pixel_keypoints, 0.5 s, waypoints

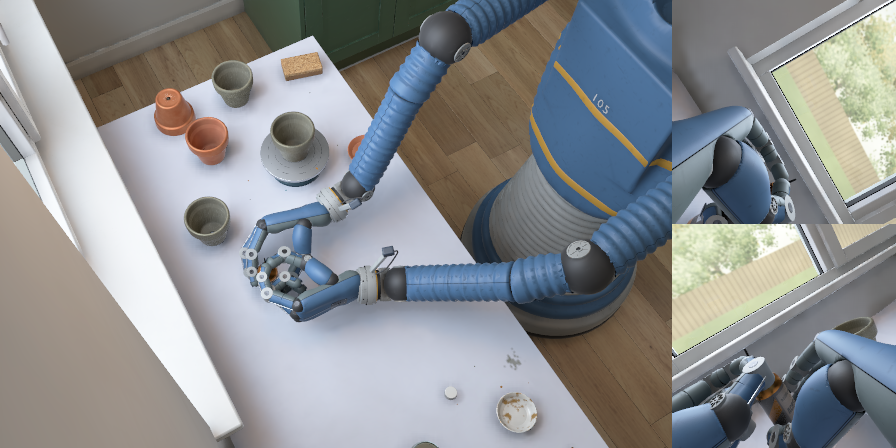R -159 132 1696, -28 96 -3, -96 -28 -3, 39, tips 27 39 198, 37 104 200, 7 103 199, -22 99 194. L -159 89 1610, -84 -51 19, 54 -74 39, 0, tips 30 -66 176, 34 -85 178, 11 -70 108, -18 -67 96. Camera 1633, 0 -47 -89

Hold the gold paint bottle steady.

R446509500441586500423578500t501510498i500493498m500497499r500500500 L473600500432550501425564499t500499500i501503498m500500499r500500499
